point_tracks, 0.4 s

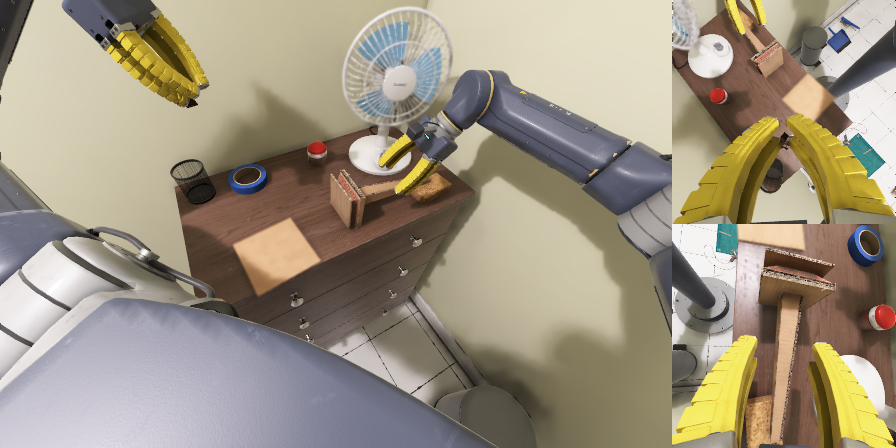R 144 -117 634, -56 55 63, -38 -84 39, 67. L -239 -219 423, 50 58 64, -12 78 -62, 7. Camera 528, 0 -62 -78
0: (429.5, 140.9, 0.558)
1: (400.2, 190.1, 0.617)
2: (384.0, 163.8, 0.651)
10: (118.6, 13.5, 0.346)
11: (189.7, 96.9, 0.414)
12: (197.3, 89.4, 0.431)

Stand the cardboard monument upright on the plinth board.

0: (416.4, 156.7, 0.601)
1: (389.4, 200.2, 0.660)
2: (376.1, 177.2, 0.691)
10: (118.7, 13.6, 0.346)
11: (189.8, 96.8, 0.414)
12: (197.2, 89.5, 0.431)
